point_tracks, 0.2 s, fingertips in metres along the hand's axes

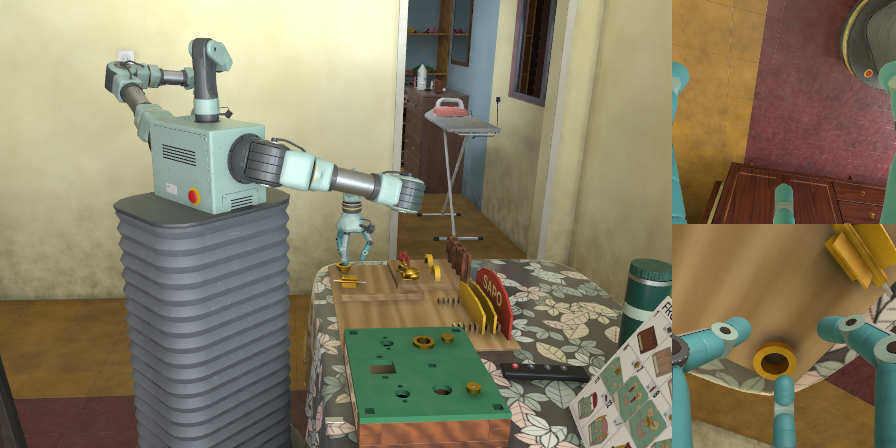R 46 103 1875, -2 95 30, -99 3 -14, 57, tips 0 -36 147, 32 18 147, -32 19 147. L -471 -278 2159, -1 95 30, 73 22 -65, 142, tips 0 82 147, 71 -41 147, -71 -41 147. Base. Camera 737, 1 -95 -30
0: (350.5, 219.2, 1.839)
1: (361.7, 255.4, 1.880)
2: (337.4, 256.3, 1.869)
3 thumb: (0.000, -0.036, 0.147)
4 index: (0.032, 0.018, 0.147)
5 middle: (-0.032, 0.019, 0.147)
10: (202.4, 112.2, 2.123)
11: (217.8, 148.8, 2.106)
12: (191.2, 142.9, 2.211)
13 thumb: (0.000, 0.082, 0.147)
14 index: (0.071, -0.041, 0.147)
15 middle: (-0.071, -0.041, 0.147)
base: (0.000, 0.000, 0.000)

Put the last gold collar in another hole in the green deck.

0: (343.3, 220.7, 1.883)
1: (354.5, 255.8, 1.927)
2: (330.8, 257.2, 1.913)
3 thumb: (0.000, -0.037, 0.147)
4 index: (0.033, 0.018, 0.147)
10: (202.4, 112.2, 2.123)
11: (217.8, 148.9, 2.107)
12: (191.2, 142.9, 2.211)
